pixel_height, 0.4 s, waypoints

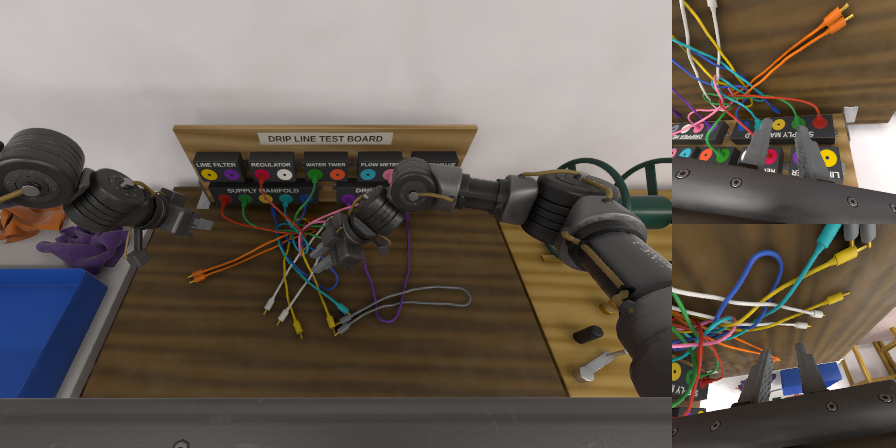R -44 592 319, -62 78 -10, 16 0 -99, 28. L -296 508 370, 22 87 45, -90 0 43, 28. Base. Head 0 54. Camera 723, 0 81 58, 100 0 0

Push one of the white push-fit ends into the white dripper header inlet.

R302274120497446506500 L199221215 B500500500
